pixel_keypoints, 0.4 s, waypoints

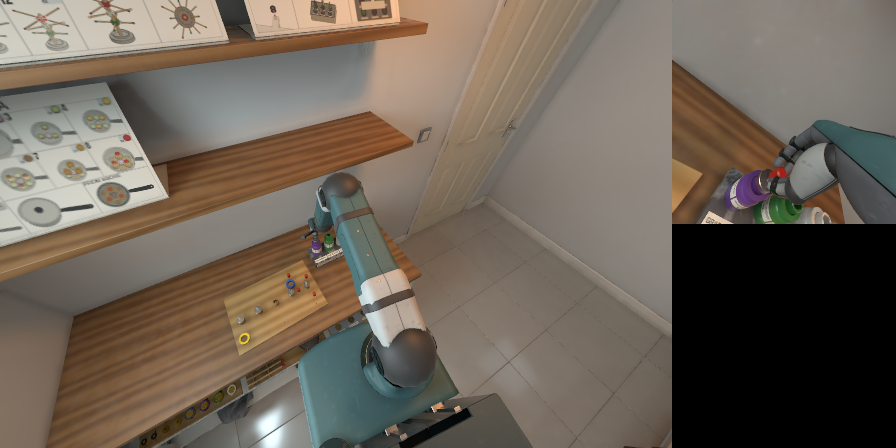R -104 53 1093, 0 65 76, -34 -72 61, 14, tips 15 32 124, 21 61 125, 4 61 125. Base. Camera 1059, 0 -65 -76

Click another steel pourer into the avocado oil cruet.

R476488494480520488476507501t500486500i500515500m500516500 B500500500
